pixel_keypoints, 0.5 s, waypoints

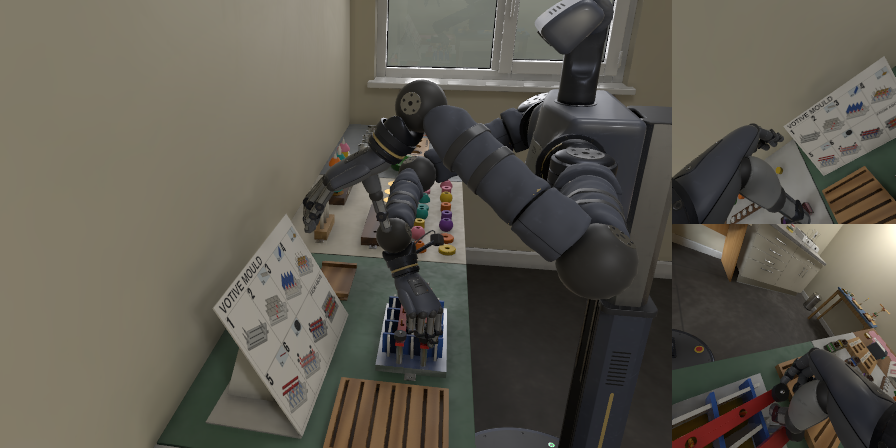R 185 236 1235, 0 91 41, 48 36 -80, 18, tips 15 24 124, 15 70 125, 6 44 74, -10 40 66, -21 39 60. L 21 -2 943, 1 91 41, 98 6 -16, 96, tips 15 12 123, 21 -106 124, 4 -106 125, -13 -107 122, -28 -104 102. Base. Camera 813, -1 -91 -41

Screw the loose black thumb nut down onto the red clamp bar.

R590592499581661495593670503t500503500i500498500m500500501r500501500l500500500 L512389500 B500500500
